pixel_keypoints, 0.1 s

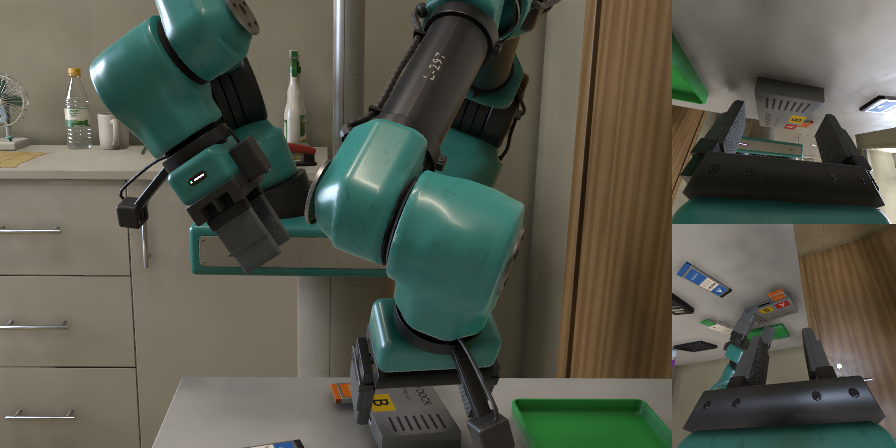R -70 20 747, 54 83 14, 10 -23 97, 44. L 70 149 682, -9 72 68, -99 2 -16, 87. Camera 345, 1 -97 -23

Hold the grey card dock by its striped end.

L611572465521720469644711470
